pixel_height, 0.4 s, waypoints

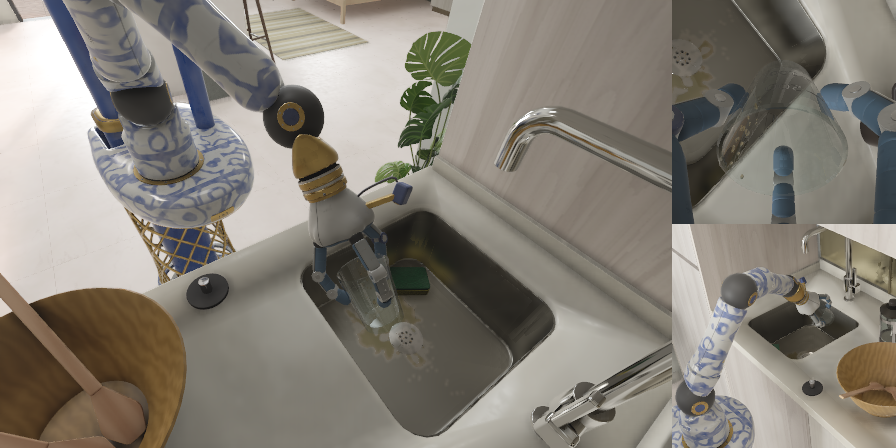R 60 404 264, 42 79 -45, -58 -15 -80, 61, tips 0 -39 146, 33 19 146, -33 19 146. Camera 710, 2 72 69, 100 -3 0

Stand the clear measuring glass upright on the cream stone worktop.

R300313292538529522485t500514496i484489495m515490495
